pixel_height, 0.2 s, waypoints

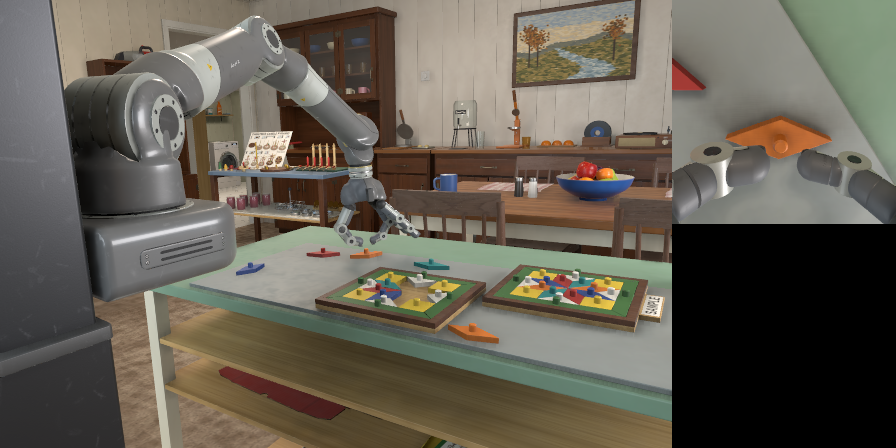R 68 312 1296, 6 100 2, 96 -6 29, 18, tips 0 -22 158, 30 125 157, 0 19 160, -30 125 156. Base. Camera 357, -1 19 98, 100 4 0

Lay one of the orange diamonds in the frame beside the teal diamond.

R366245039500500500495t500505500i500500500m500496500r500501499 B500500500
